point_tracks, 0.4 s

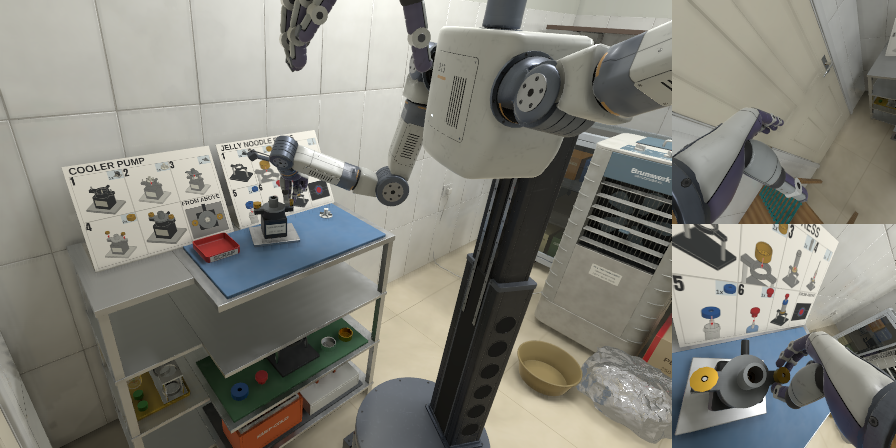R -151 -74 1278, -7 88 46, 20 -44 88, 23, tips 15 26 124, 24 65 125, 6 64 125, -10 40 65, -21 39 58. L 23 -149 348, -6 88 47, 97 -5 22, 96, tips 15 12 123, 21 -106 124, 4 -106 125, -13 -107 122, -28 -104 102. Camera 676, 6 -88 -47
0: (288.8, 164.8, 1.222)
1: (286.3, 202.7, 1.259)
2: (290.3, 197.5, 1.297)
3: (0.015, 0.026, 0.124)
4: (0.024, 0.065, 0.125)
5: (0.006, 0.064, 0.125)
6: (-0.010, 0.040, 0.065)
7: (-0.021, 0.039, 0.058)
10: (375.0, -120.8, 0.292)
11: (421.4, 57.2, 0.361)
12: (295.0, 51.4, 0.336)
13: (0.015, 0.012, 0.123)
14: (0.021, -0.106, 0.124)
15: (0.004, -0.106, 0.125)
16: (-0.013, -0.107, 0.122)
17: (-0.028, -0.104, 0.102)

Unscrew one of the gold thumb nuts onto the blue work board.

0: (288.5, 164.8, 1.221)
1: (288.2, 201.8, 1.265)
2: (288.9, 198.6, 1.287)
3: (0.017, 0.044, 0.120)
4: (0.023, 0.059, 0.124)
5: (0.006, 0.058, 0.122)
6: (-0.010, 0.040, 0.063)
7: (-0.021, 0.039, 0.056)
10: (375.3, -120.6, 0.292)
11: (421.5, 57.4, 0.361)
12: (295.2, 51.7, 0.335)
